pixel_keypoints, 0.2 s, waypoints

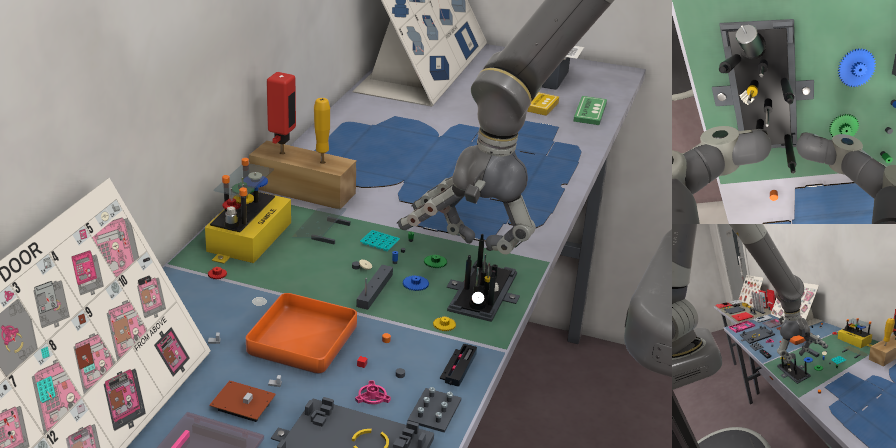R 232 31 1779, -7 85 53, -87 -31 38, 19, tips 0 -22 157, 30 122 160, 0 20 160, -30 124 157. Base. Camera 1002, 1 -86 -50

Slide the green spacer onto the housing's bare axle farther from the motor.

R631413517634516514611500518t500500500i500504497m500500500r500500500 B500500500
